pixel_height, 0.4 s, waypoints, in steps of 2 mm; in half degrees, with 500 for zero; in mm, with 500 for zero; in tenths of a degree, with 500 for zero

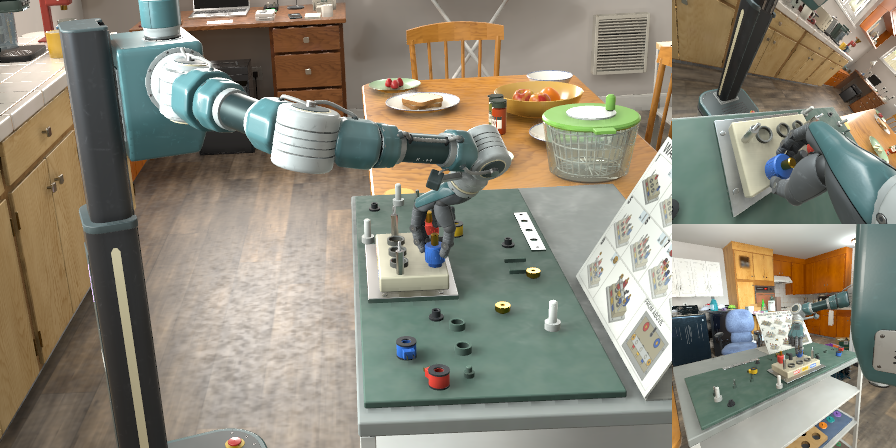R 143 660 1552, 0 100 0, -65 0 76, 28, tips 15 25 124, 24 68 125, 6 68 125, -10 40 60, -21 39 54. Base. Camera 1548, -2 36 93, 100 5 0

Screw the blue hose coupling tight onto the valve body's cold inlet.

R433247443500598499485t502522494i499490498m500488496r500501497l500501498 B500500500
